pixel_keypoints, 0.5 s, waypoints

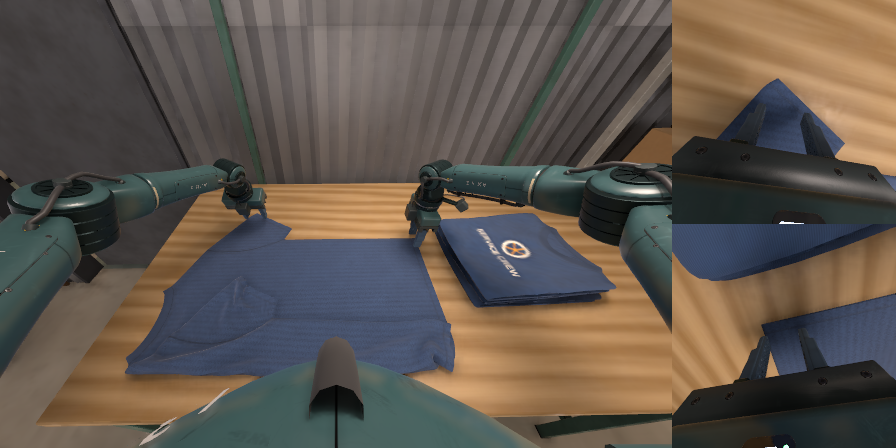R 234 38 675, 0 73 68, 1 68 -73, 40. L -265 -30 749, 0 45 89, 100 -1 1, 50. Base. Head 0 43. Camera 1329, 0 -73 -68

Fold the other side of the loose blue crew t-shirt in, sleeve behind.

R585481529 L408464525431493522410493522 B500500500
